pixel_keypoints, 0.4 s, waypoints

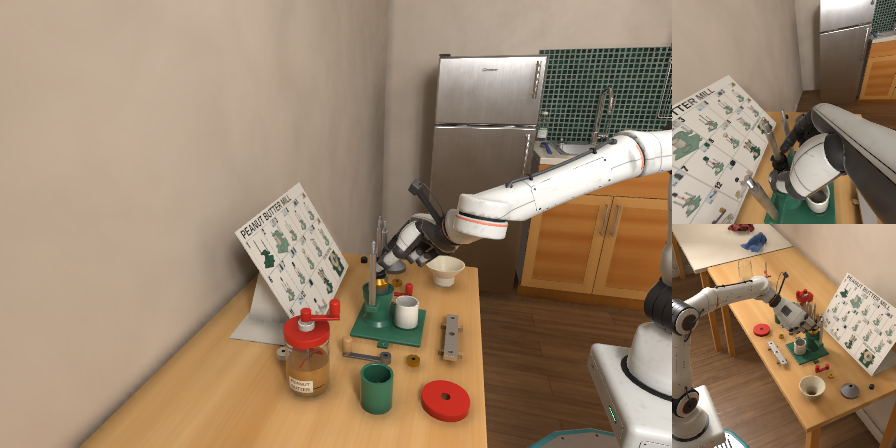R 105 83 949, -67 61 43, 28 -33 90, 22, tips 22 36 177, 22 96 178, 9 62 96, -14 58 86, -31 55 78. Base. Camera 568, -1 -94 -34

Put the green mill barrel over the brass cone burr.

R599495483557548487559539481t500502500i500500500m500500506r500499506l501500504 B500500500
